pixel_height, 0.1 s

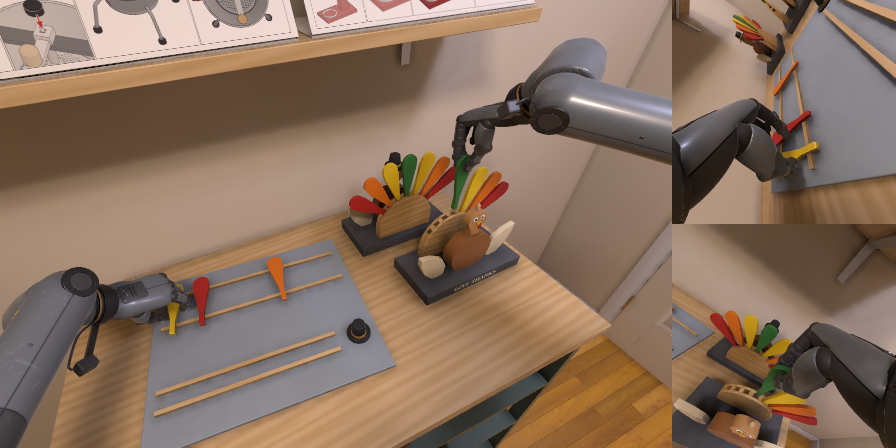R 234 327 565, -11 99 3, -40 -8 91, 3, tips 17 34 124, 24 53 125, 6 54 124, -14 43 56. L -371 541 394, -14 92 37, -80 12 -59, 16, tips 17 -24 123, 26 -69 125, 6 -44 75, -13 -40 67. Camera 592, -3 64 77, 100 5 0

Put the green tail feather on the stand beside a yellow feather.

R463161264499500500497t502513496i499491497m500495498r500500500 L169309050500500500497t500497500i500504499m500500500r500500500
